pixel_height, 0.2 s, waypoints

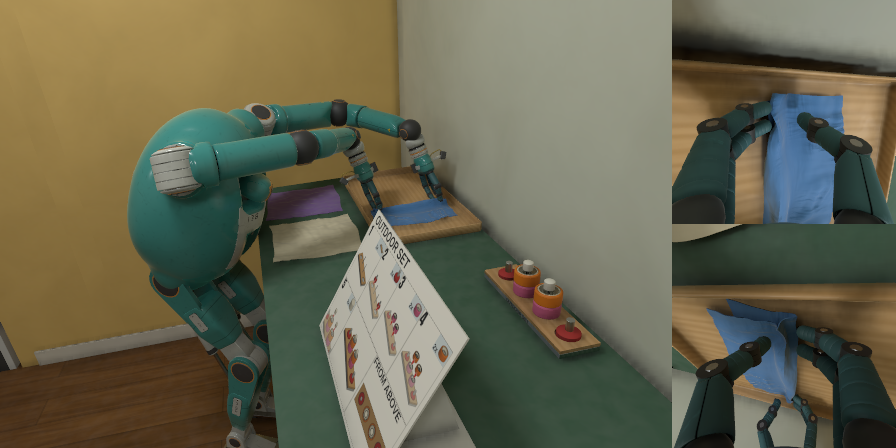R 83 631 1432, 33 92 -21, -13 27 95, 28, tips 0 -23 145, 12 22 146, -12 22 147. L 282 629 1458, 34 91 -23, 14 -29 -95, 28, tips 0 23 146, 12 -22 147, -12 -22 147. Base. Camera 667, -4 43 90, 100 9 0

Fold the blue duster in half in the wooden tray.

R376202042503499502512t500492500i500508500m500508500 L436193045502500501511t500507500i500492500m500492500 B500500500
